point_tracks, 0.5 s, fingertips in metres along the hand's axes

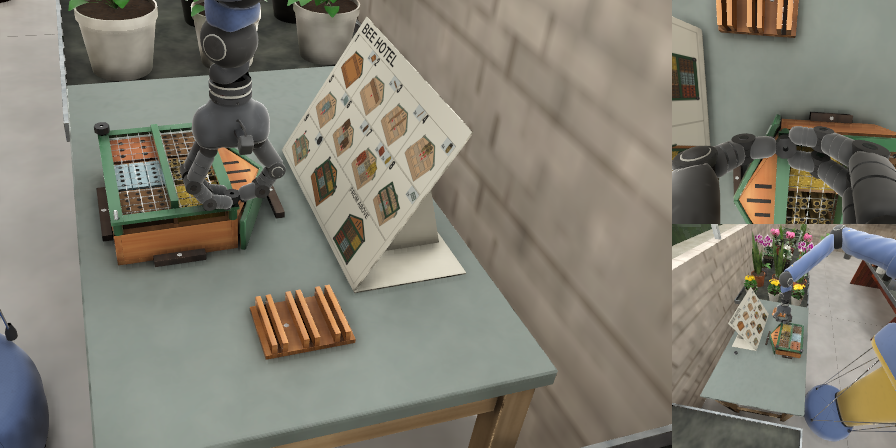R -159 -37 1141, -6 80 59, -95 14 -29, 12, tips 0 -19 158, 15 15 159, -15 16 160. Base. Camera 754, 7 -80 -60
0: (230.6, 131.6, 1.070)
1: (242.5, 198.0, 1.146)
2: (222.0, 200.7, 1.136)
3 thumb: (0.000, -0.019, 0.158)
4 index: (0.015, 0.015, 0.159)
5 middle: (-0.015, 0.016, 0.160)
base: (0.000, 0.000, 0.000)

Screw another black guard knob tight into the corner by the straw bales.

0: (229.8, 131.5, 1.069)
1: (236.1, 201.7, 1.136)
2: (226.4, 196.8, 1.145)
3 thumb: (0.000, -0.011, 0.154)
4 index: (0.015, 0.010, 0.156)
5 middle: (-0.015, 0.011, 0.158)
